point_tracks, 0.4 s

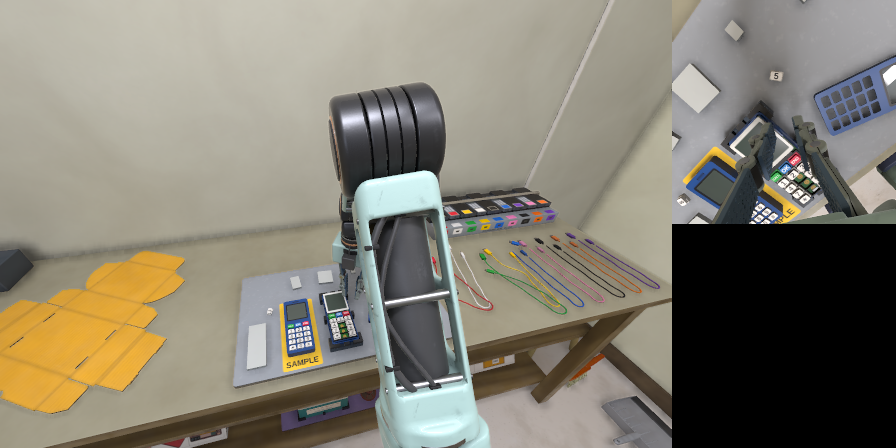R 45 191 751, 1 82 57, 95 17 -26, 25. Base. Camera 659, 0 -82 -57
0: (351.8, 258.0, 0.683)
1: (343.0, 287.3, 0.757)
2: (358.1, 291.0, 0.745)
base: (0.000, 0.000, 0.000)

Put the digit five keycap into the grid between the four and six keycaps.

0: (359.6, 250.3, 0.743)
1: (352.1, 276.0, 0.824)
2: (363.4, 283.4, 0.799)
